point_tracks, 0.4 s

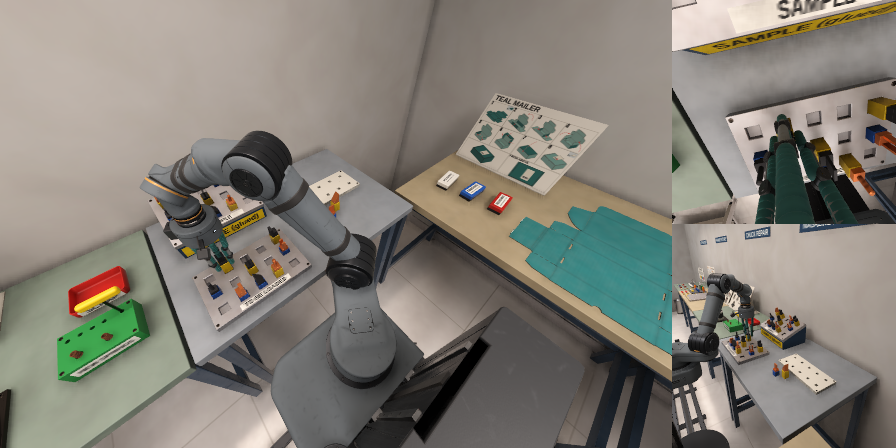R -347 114 686, -1 65 76, 34 -71 62, 30. Base. Camera 651, 0 -66 -75
0: (205.0, 236.5, 0.595)
1: (216.4, 267.1, 0.671)
2: (227.1, 253.7, 0.702)
base: (0.000, 0.000, 0.000)

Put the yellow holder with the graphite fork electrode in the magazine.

0: (206.8, 238.3, 0.602)
1: (218.9, 267.1, 0.681)
2: (227.4, 256.3, 0.706)
